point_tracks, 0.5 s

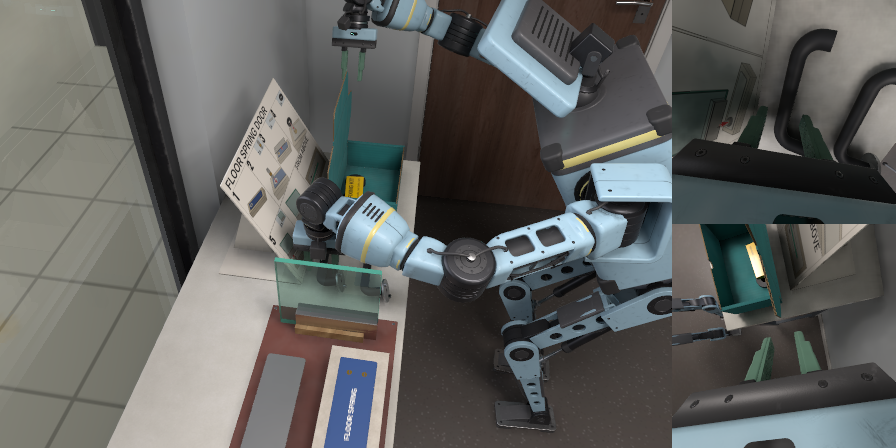R 43 -392 1506, -6 93 37, -99 -11 12, 30. L -31 94 1277, 1 67 74, 99 10 -10, 46. Base. Camera 972, 0 -72 -69
0: (354.5, 26.8, 1.462)
1: (360.5, 75.5, 1.503)
2: (341.7, 74.0, 1.509)
10: (319.6, 229.4, 1.188)
11: (335.6, 266.3, 1.274)
12: (306.8, 263.2, 1.280)
base: (0.000, 0.000, 0.000)

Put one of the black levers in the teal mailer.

0: (354.5, 26.8, 1.462)
1: (360.5, 75.5, 1.503)
2: (341.8, 73.9, 1.509)
10: (319.7, 233.0, 1.195)
11: (327.7, 268.6, 1.283)
12: (314.7, 267.1, 1.286)
